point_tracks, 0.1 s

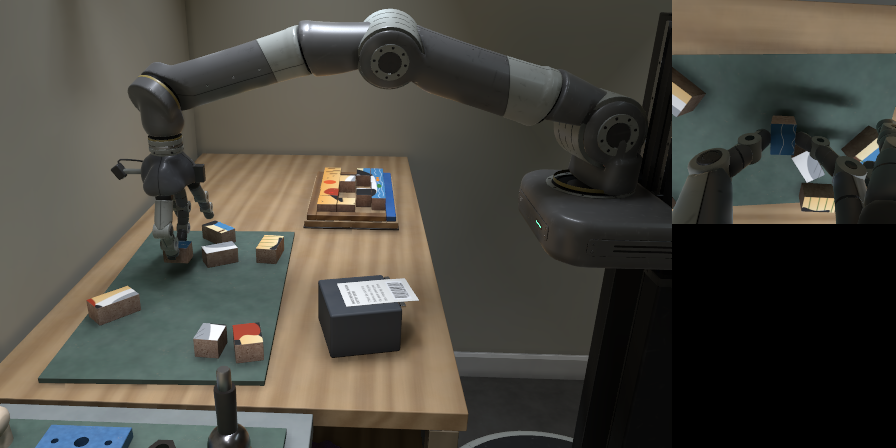R -301 31 1146, 0 91 41, 8 -40 91, 30, tips 0 -29 176, 30 119 162, 0 24 178, -30 118 162. Base. Camera 527, 0 -93 -37
0: (169.0, 179.5, 1.097)
1: (171.5, 245.1, 1.123)
2: (180.0, 233.7, 1.169)
3: (0.000, -0.029, 0.176)
4: (0.030, 0.119, 0.162)
5: (0.000, 0.024, 0.178)
6: (-0.030, 0.118, 0.162)
base: (0.000, 0.000, 0.000)

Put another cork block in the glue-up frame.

0: (178.8, 166.0, 1.101)
1: (182.6, 231.3, 1.128)
2: (188.4, 221.2, 1.171)
3: (0.000, -0.028, 0.176)
4: (0.030, 0.116, 0.164)
5: (0.000, 0.021, 0.178)
6: (-0.030, 0.116, 0.164)
